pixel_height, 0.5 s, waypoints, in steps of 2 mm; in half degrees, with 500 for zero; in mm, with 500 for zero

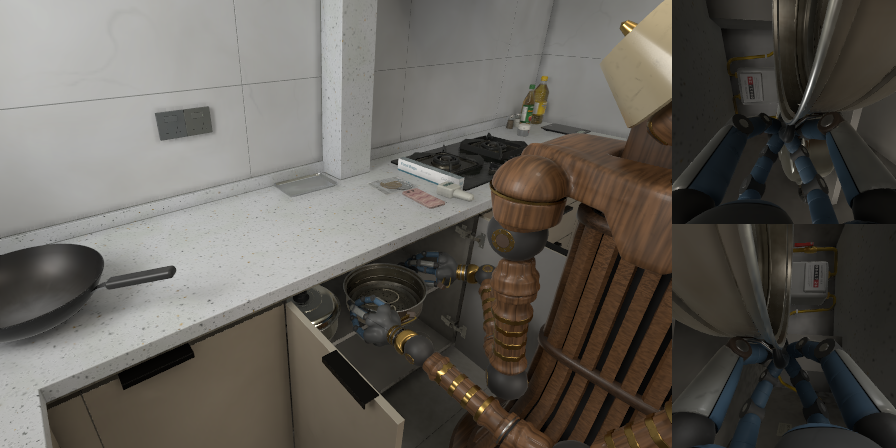R 290 867 1303, -90 13 42, 22 -70 68, 11, tips 0 -19 178, 18 0 178, 0 11 178, -11 0 178. L 71 867 1042, -57 16 81, 64 70 31, 11, tips 0 20 177, 19 0 178, 0 -11 178, -10 1 178. Camera 1433, 0 47 88, 100 0 0

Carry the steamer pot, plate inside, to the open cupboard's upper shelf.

R413258282500516501489t500529480i464494474m503471480r531496477 L354291284500517499489t499475483i468508478m500530478r537500470
